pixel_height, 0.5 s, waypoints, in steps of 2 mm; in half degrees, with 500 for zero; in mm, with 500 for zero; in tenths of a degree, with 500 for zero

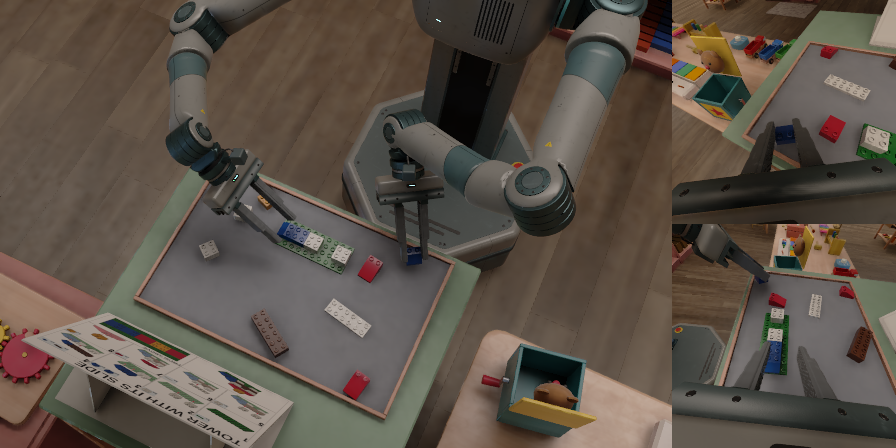R -93 1508 696, 65 67 -36, -49 0 -87, 46. L 177 1533 648, 11 68 -72, -99 0 -14, 30. Base. Camera 2365, 1 91 42, 100 -1 0

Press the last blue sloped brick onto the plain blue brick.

R251303437493553493500 L380242426500573500470 B500500500
